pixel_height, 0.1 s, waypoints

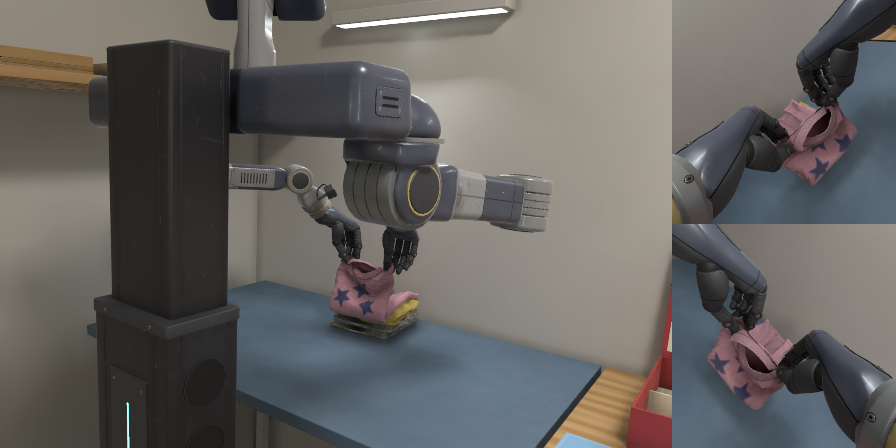R 133 306 1316, -15 99 7, 26 -3 96, 0, tips 17 49 121, 16 61 126, 4 55 124, -13 51 121, -28 53 109. L 40 305 1376, 13 98 -13, -84 4 -55, 0, tips 18 -46 121, 21 -61 126, 4 -59 125, -12 -54 122, -27 -55 109. Base. Camera 484, 1 16 99, 100 -4 0

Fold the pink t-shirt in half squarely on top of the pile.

R392264178500500500500t502524486i504476490m501492496r500500500l500501500 L354257179500499499500t502475486i499523491m500508496r500500500l500500500 B501500500
